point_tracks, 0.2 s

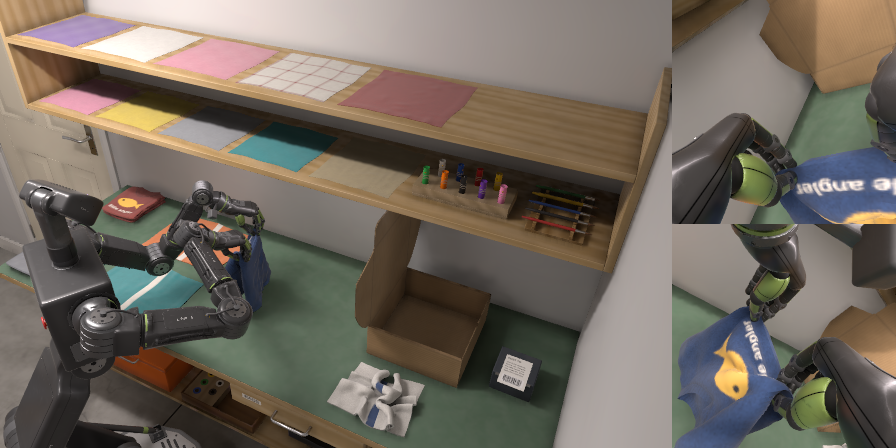R -304 105 1805, 27 72 64, 73 -59 36, 1, tips 16 42 123, 21 58 125, 4 57 125, -13 53 122, -28 55 109. L -268 26 1909, 27 77 58, -94 34 -1, 0, tips 16 -39 123, 21 -53 126, 4 -53 126, -13 -48 122, -28 -49 109. Base. Camera 1384, 0 -82 -58
0: (224.0, 229.0, 1.728)
1: (236.2, 258.1, 1.801)
2: (241.4, 254.1, 1.809)
3: (0.016, 0.042, 0.123)
4: (0.021, 0.058, 0.125)
5: (0.004, 0.057, 0.125)
6: (-0.013, 0.053, 0.122)
7: (-0.028, 0.055, 0.109)
10: (241.7, 202.4, 1.840)
11: (251.9, 231.9, 1.909)
12: (257.5, 229.9, 1.909)
13: (0.016, -0.039, 0.123)
14: (0.021, -0.053, 0.126)
15: (0.004, -0.053, 0.126)
16: (-0.013, -0.048, 0.122)
17: (-0.028, -0.049, 0.109)
base: (0.000, 0.000, 0.000)

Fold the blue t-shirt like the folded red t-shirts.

0: (223.9, 229.2, 1.729)
1: (236.2, 258.3, 1.802)
2: (241.2, 254.5, 1.809)
3: (0.017, 0.052, 0.118)
4: (0.020, 0.050, 0.122)
5: (0.005, 0.054, 0.123)
10: (241.7, 202.4, 1.840)
11: (251.9, 231.8, 1.909)
12: (257.5, 229.8, 1.909)
13: (0.017, -0.054, 0.118)
14: (0.020, -0.044, 0.122)
15: (0.005, -0.047, 0.123)
17: (-0.028, -0.050, 0.109)
